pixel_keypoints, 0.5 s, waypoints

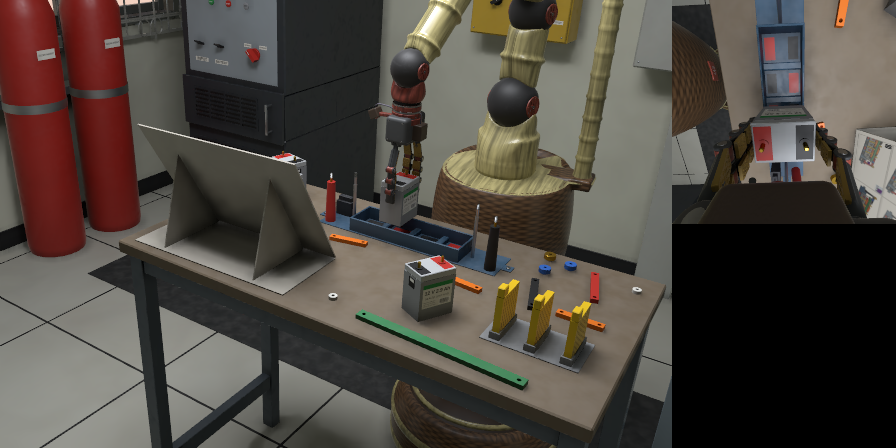R 147 -78 1588, -3 90 43, -56 34 -75, 78. Base. Camera 713, 2 -91 -42

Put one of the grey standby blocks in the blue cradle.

R567379503571445499553462506 B500501500
